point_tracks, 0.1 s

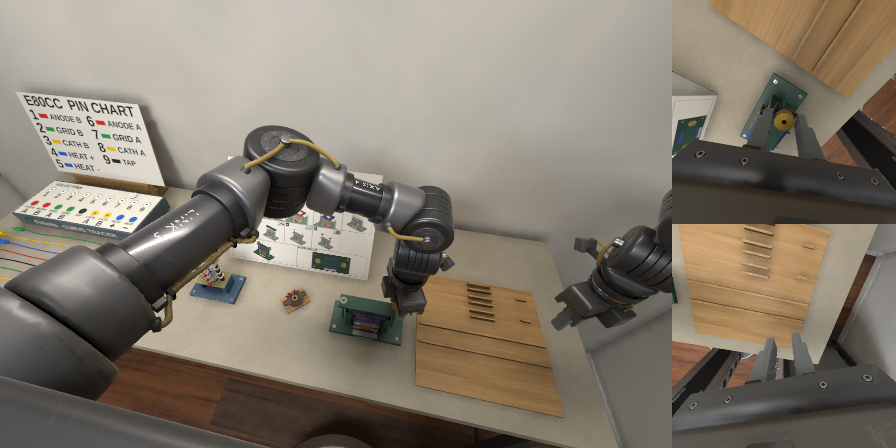R 443 187 566, 0 67 74, 98 -17 15, 22. L 139 186 664, 0 66 75, 11 74 -66, 32. Base. Camera 737, 0 -67 -74
0: (608.4, 289.0, 0.477)
1: (555.9, 322.7, 0.563)
2: (574.7, 318.0, 0.569)
10: (406.4, 277.5, 0.574)
11: (399.7, 316.5, 0.647)
12: (393.9, 295.1, 0.681)
base: (0.000, 0.000, 0.000)

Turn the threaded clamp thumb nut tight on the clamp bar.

0: (608.4, 288.9, 0.477)
1: (556.0, 322.7, 0.563)
2: (574.8, 318.0, 0.569)
10: (406.8, 277.3, 0.574)
11: (405.8, 313.7, 0.651)
12: (388.4, 297.4, 0.677)
